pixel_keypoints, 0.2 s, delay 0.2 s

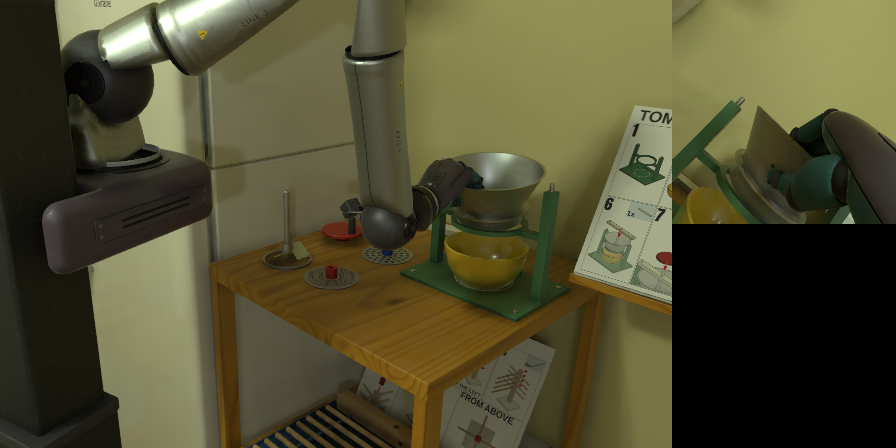R 206 -42 1056, 56 33 76, 27 -94 21, 0, tips 20 44 123, 23 58 125, 4 49 125, -12 48 121, -24 53 108. Base. Camera 483, 1 -94 -33

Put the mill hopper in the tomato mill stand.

R593416512619479506623460509t492535478i497477489m501487492r501496498l499500500 B500500500
